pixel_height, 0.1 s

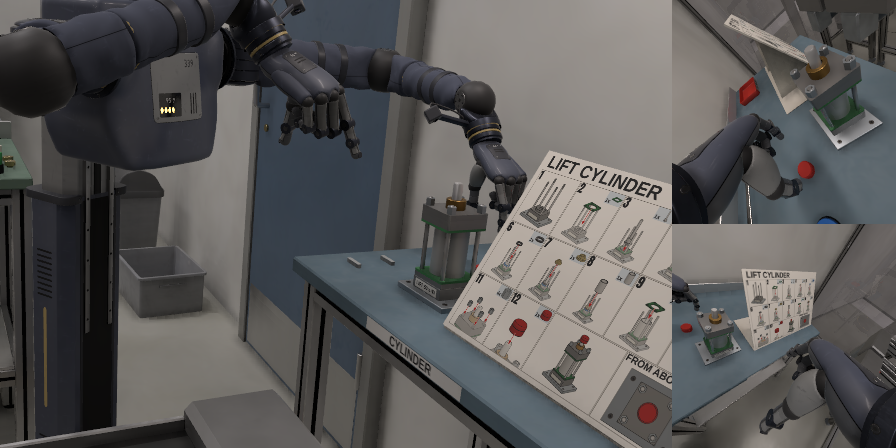R -7 173 1055, 14 97 22, 85 0 -53, 72, tips 15 -12 123, 15 106 124, 6 44 74, -10 40 66, -21 39 60. L 293 319 1292, -2 100 -1, -44 0 90, 45, tips 15 -6 124, 15 -90 125, 6 -44 74, -10 -40 66, -21 -39 59. Base. Camera 427, 2 26 97, 100 -9 0

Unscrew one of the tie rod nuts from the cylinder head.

R319143254500500500499t500500500i500500500m500500501r500500500l500500501 L479203141498509507481t500486500i500513500m500500500r500500500l500500500 B500500500
